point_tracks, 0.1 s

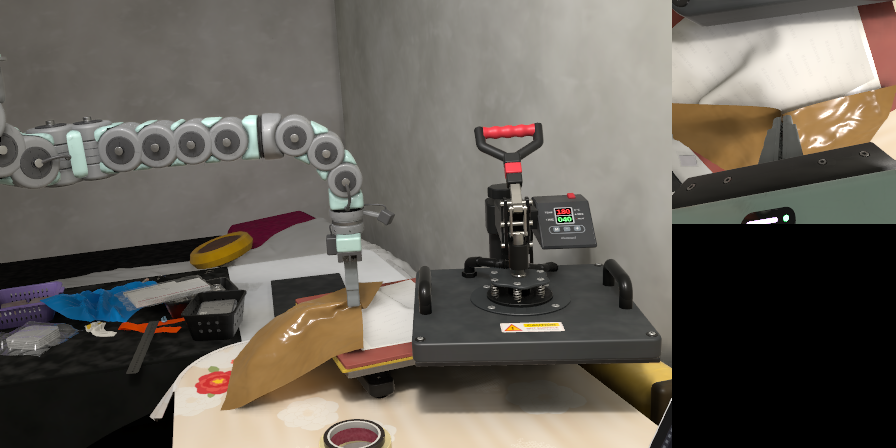R 35 153 1407, 8 97 24, -2 24 -97, 2. Base. Camera 1382, -8 -97 -24
0: (348.2, 241.5, 1.378)
1: (352.4, 296.4, 1.418)
2: (352.5, 300.1, 1.397)
base: (0.000, 0.000, 0.000)

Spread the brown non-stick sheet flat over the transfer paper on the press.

0: (348.5, 241.3, 1.379)
1: (352.7, 296.3, 1.417)
2: (352.8, 299.8, 1.398)
base: (0.020, 0.007, 0.000)
